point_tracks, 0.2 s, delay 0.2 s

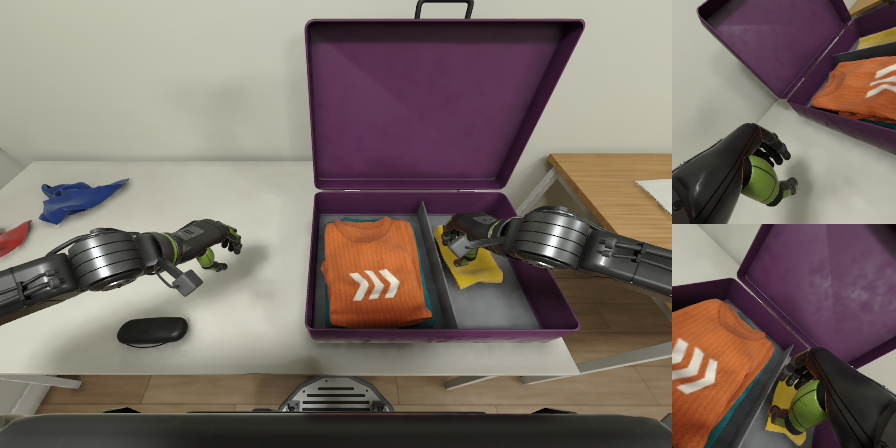R 253 58 544, 2 61 80, -11 -79 60, 36, tips 15 21 124, 21 73 126, 4 72 125, -13 73 122, -27 75 109. L -231 71 543, 6 52 85, -41 79 -45, 26, tips 15 -26 125, 21 -67 125, 4 -68 125, -13 -68 122, -28 -70 109. Base. Head 0 52. Camera 676, 0 -62 -79
0: (476.0, 214.6, 0.448)
1: (457.6, 261.4, 0.527)
2: (447.5, 239.0, 0.561)
3: (0.015, 0.021, 0.124)
4: (0.021, 0.073, 0.126)
5: (0.004, 0.072, 0.125)
6: (-0.013, 0.073, 0.122)
7: (-0.027, 0.075, 0.109)
10: (198.4, 228.2, 0.441)
11: (220.9, 265.5, 0.532)
12: (233.7, 247.2, 0.553)
13: (0.015, -0.026, 0.125)
14: (0.021, -0.067, 0.125)
15: (0.004, -0.068, 0.125)
16: (-0.013, -0.068, 0.122)
17: (-0.028, -0.070, 0.109)
base: (0.000, 0.000, 0.000)
head: (0.001, 0.906)

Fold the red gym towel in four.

0: (476.3, 214.8, 0.448)
1: (458.0, 261.7, 0.526)
2: (447.8, 239.1, 0.561)
10: (198.6, 228.3, 0.440)
11: (221.1, 265.6, 0.532)
12: (234.0, 247.3, 0.553)
16: (-0.013, -0.067, 0.122)
17: (-0.027, -0.069, 0.109)
base: (0.002, 0.080, 0.004)
head: (-0.001, 0.907)
